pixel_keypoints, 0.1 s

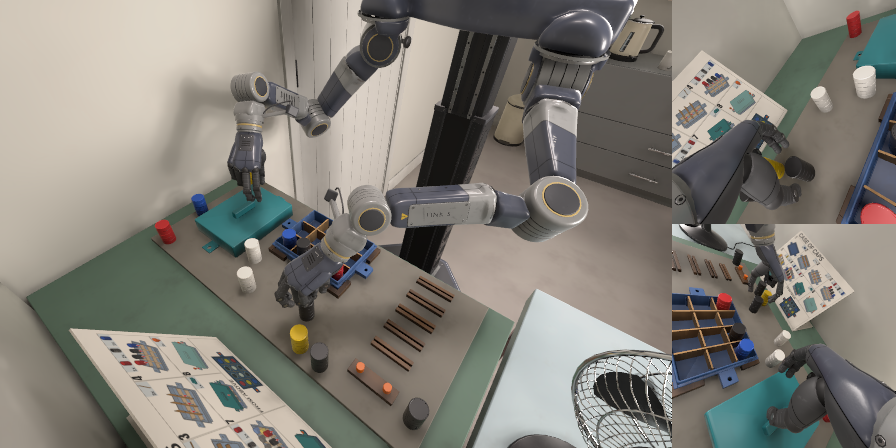R -197 -91 812, -2 72 69, -6 69 -72, 52, tips 15 13 124, 24 80 126, 6 80 126, -10 40 66, -21 39 60. L -61 143 657, -2 72 70, 93 -24 28, 55, tips 15 -12 124, 24 -82 125, 6 -82 125, -10 -40 66, -22 -39 60. Base. Camera 656, 2 -72 -70

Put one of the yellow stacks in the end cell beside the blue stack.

R413380523426428522415455518t500498500i500502499m500502499r500500500l500500500 L466553518481603511458613521t500487500i500513500m500513500r500500500l500500500 B500500500
